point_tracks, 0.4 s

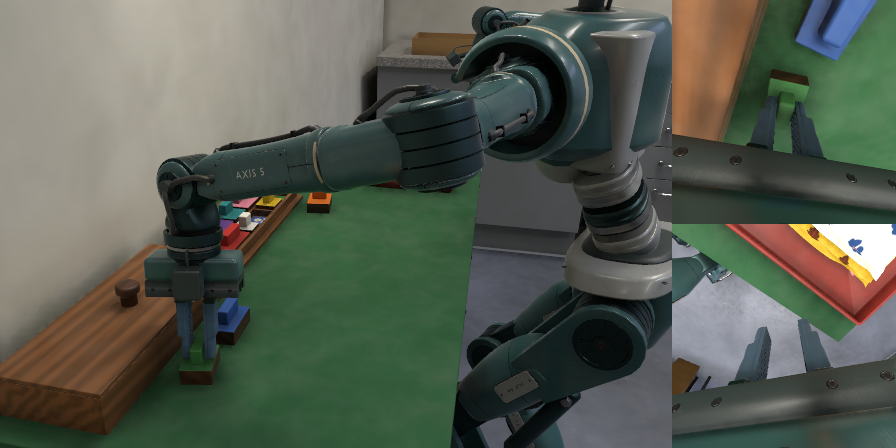R 338 -257 1480, -1 92 39, -55 -33 77, 31. L -171 153 789, 0 97 24, 100 1 -2, 17. Base. Camera 490, 0 -92 -40
0: (484.1, 61.2, 1.433)
1: (487.1, 115.7, 1.460)
2: (471.2, 111.3, 1.499)
10: (193.4, 253.3, 0.760)
11: (212.9, 345.8, 0.788)
12: (183.5, 345.4, 0.789)
base: (0.000, 0.000, 0.000)

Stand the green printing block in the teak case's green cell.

0: (484.1, 61.2, 1.433)
1: (487.1, 115.6, 1.460)
2: (471.2, 111.3, 1.500)
10: (193.2, 250.0, 0.759)
11: (205.9, 342.7, 0.787)
12: (189.9, 342.5, 0.787)
